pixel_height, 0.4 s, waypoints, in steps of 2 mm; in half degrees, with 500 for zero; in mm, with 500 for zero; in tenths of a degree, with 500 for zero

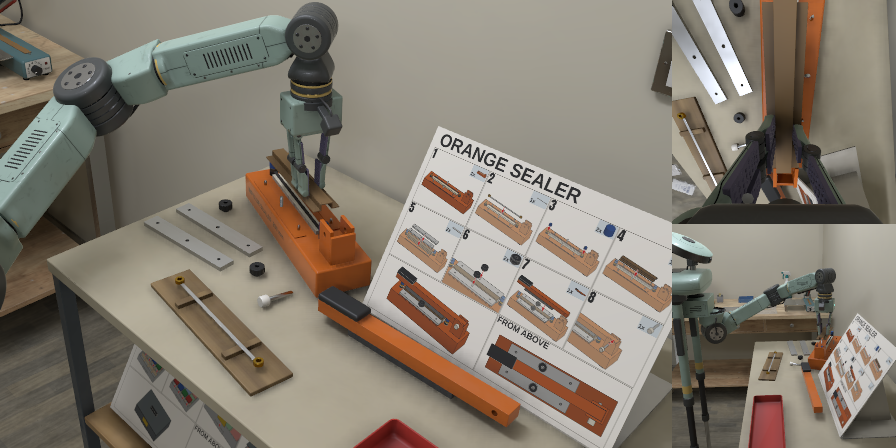R -19 646 1158, 1 100 0, 90 0 44, 21. Base. Camera 1630, 2 53 85, 100 -3 0

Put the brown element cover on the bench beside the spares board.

R331226496500481500495 B500500500
